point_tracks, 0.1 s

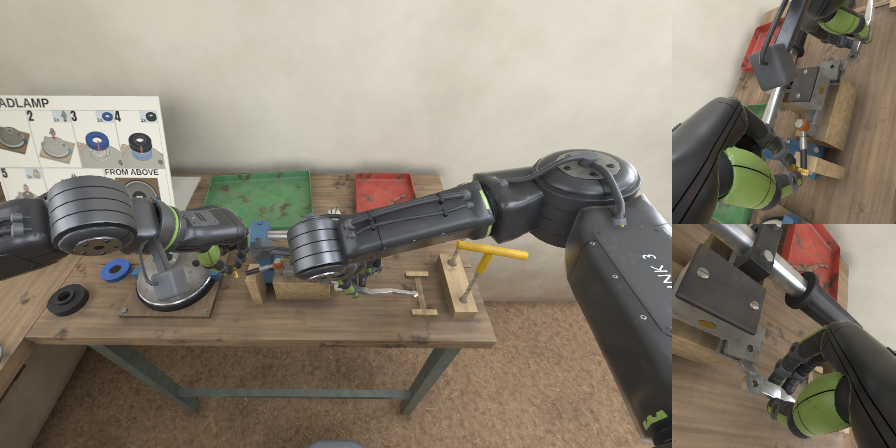R 35 115 564, 21 77 60, 30 -63 72, 8, tips 14 36 124, 23 58 125, 6 59 125, -10 43 56, -22 41 51. L -170 67 502, -7 62 78, -71 52 -48, 0, tips 16 -38 124, 17 -56 125, 7 -45 62, -10 -43 56, -22 -42 51. Base. Head 0 47. Camera 1356, 0 -68 -73
0: (341.6, 236.7, 0.492)
1: (352.3, 291.6, 0.554)
2: (356.2, 279.8, 0.573)
3: (0.014, 0.036, 0.124)
4: (0.023, 0.058, 0.125)
5: (0.006, 0.059, 0.125)
6: (-0.010, 0.043, 0.056)
7: (-0.022, 0.041, 0.051)
10: (213.5, 217.8, 0.408)
11: (225.5, 267.7, 0.497)
12: (236.1, 260.5, 0.507)
13: (0.016, -0.038, 0.124)
14: (0.017, -0.056, 0.125)
15: (0.007, -0.045, 0.062)
16: (-0.010, -0.043, 0.056)
17: (-0.022, -0.042, 0.051)
base: (0.000, 0.000, 0.000)
head: (0.002, 0.819)

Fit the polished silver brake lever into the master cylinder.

0: (343.2, 241.1, 0.488)
1: (354.2, 290.4, 0.560)
2: (357.0, 281.5, 0.573)
3: (0.016, 0.055, 0.117)
4: (0.022, 0.049, 0.122)
5: (0.005, 0.049, 0.120)
6: (-0.010, 0.043, 0.055)
7: (-0.021, 0.041, 0.051)
10: (213.3, 217.9, 0.408)
11: (225.4, 267.7, 0.497)
12: (236.1, 260.6, 0.507)
13: (0.018, -0.051, 0.120)
14: (0.019, -0.042, 0.120)
15: (0.006, -0.045, 0.063)
16: (-0.011, -0.042, 0.056)
